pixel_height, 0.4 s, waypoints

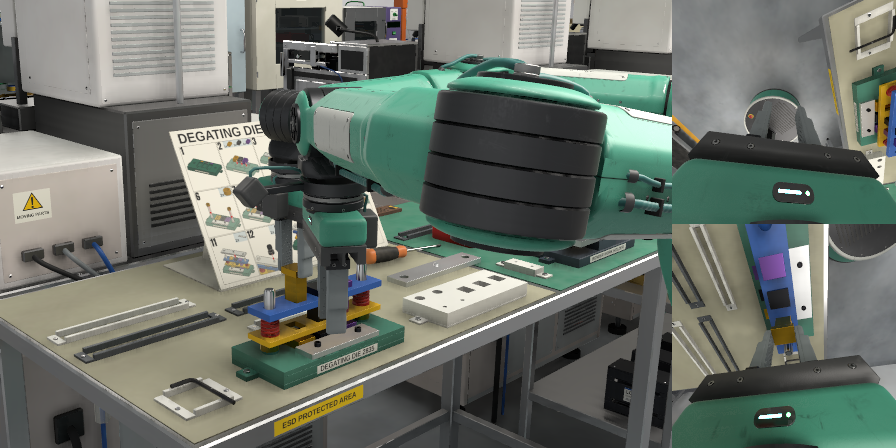R -53 379 1147, 1 100 0, 69 -1 -72, 31. L -1 342 869, 0 100 0, -20 0 98, 35. Base. Camera 522, 0 27 96, 100 -1 0

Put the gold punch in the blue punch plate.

R295271133500500500469 L331313180 B500500500
